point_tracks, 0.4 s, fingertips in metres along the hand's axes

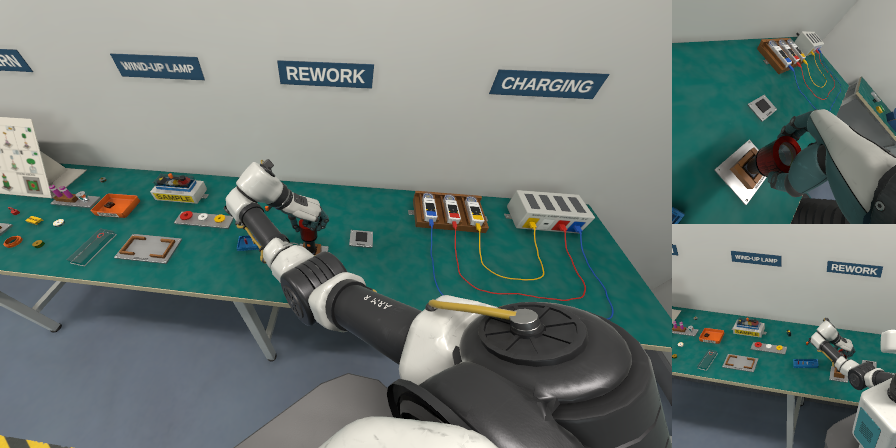R -81 7 807, 0 67 74, 98 -13 13, 43, tips 14 17 124, 24 75 125, 6 75 125, -10 43 56, -22 42 51. Base. Head -34 47. Camera 758, 0 -67 -74
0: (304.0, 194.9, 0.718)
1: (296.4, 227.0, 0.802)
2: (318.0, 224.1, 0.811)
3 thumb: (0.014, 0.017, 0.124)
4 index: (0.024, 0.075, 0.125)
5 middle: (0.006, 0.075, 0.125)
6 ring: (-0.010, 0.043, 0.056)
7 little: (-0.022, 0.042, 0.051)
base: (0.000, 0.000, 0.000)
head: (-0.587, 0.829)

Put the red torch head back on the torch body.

0: (303.9, 195.1, 0.719)
1: (295.7, 224.1, 0.812)
2: (319.2, 227.3, 0.804)
3 thumb: (0.015, 0.012, 0.124)
4 index: (0.024, 0.080, 0.125)
5 middle: (0.006, 0.079, 0.125)
6 ring: (-0.011, 0.043, 0.055)
7 little: (-0.021, 0.042, 0.051)
